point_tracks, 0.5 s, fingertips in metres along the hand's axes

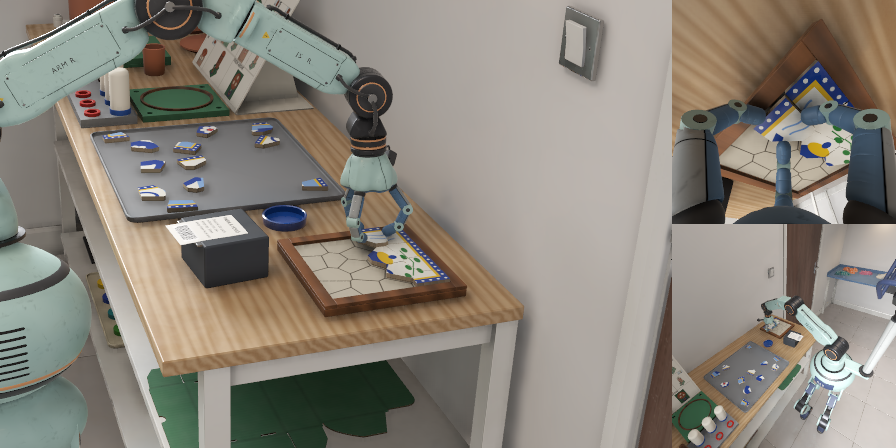R 58 21 1820, 2 94 34, 57 27 -78, 43, tips 0 -31 134, 26 14 133, -25 14 133. Base. Camera 813, 4 -91 -42
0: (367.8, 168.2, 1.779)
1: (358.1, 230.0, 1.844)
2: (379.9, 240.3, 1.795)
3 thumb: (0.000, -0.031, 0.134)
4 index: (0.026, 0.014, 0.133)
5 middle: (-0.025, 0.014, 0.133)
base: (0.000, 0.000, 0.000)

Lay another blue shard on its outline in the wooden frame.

0: (367.7, 170.0, 1.781)
1: (360.4, 232.9, 1.841)
2: (377.1, 240.8, 1.803)
3 thumb: (0.000, -0.030, 0.134)
4 index: (0.023, 0.013, 0.132)
5 middle: (-0.023, 0.014, 0.132)
